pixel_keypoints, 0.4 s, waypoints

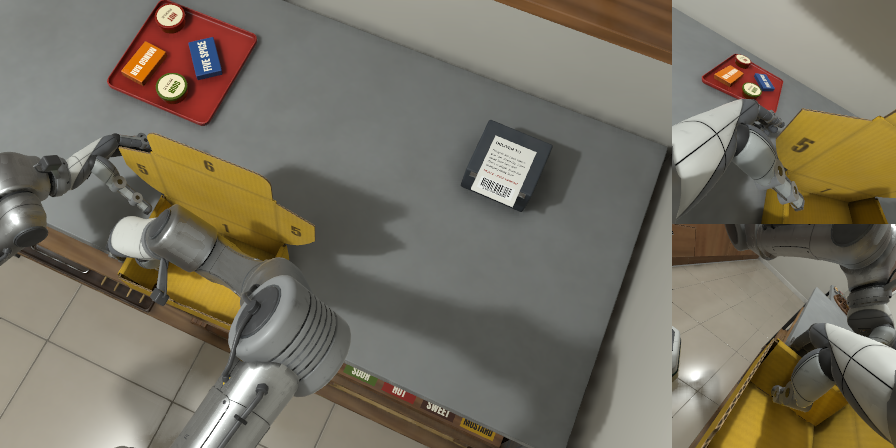R -323 64 1288, 3 32 95, -93 -33 14, 32, tips 15 28 133, 24 76 135, 6 77 134, -11 74 131. L -304 -80 1276, 85 38 36, -11 81 -58, 104, tips 9 10 133, 24 -113 135, 6 -113 136, -11 -113 132. Base. Camera 1253, -1 -37 -93

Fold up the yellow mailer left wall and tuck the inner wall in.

R291525507320561508303551505t500506499i500496500m500498500r500497500 L251383500310471500329387500t500500500i500500500m500500499r500500500 B500500500
